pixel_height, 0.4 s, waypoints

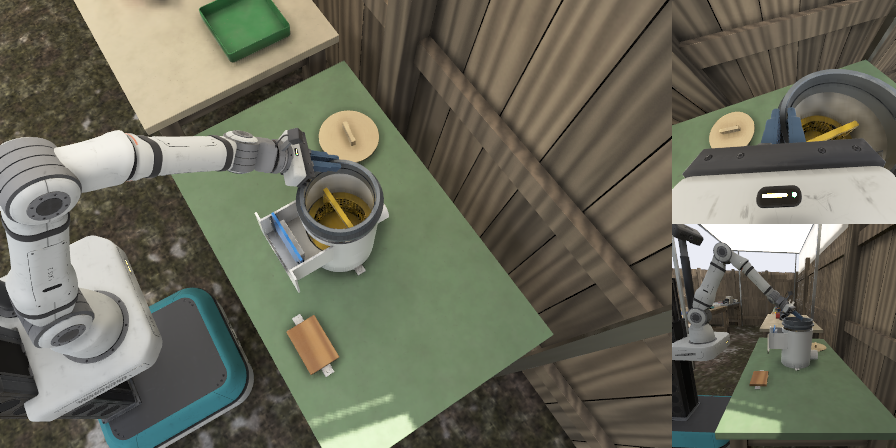R -7 969 524, 82 54 18, 22 -1 -97, 10. Camera 1237, 0 93 36, 100 0 0

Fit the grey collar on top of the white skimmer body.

R332167249499500501490
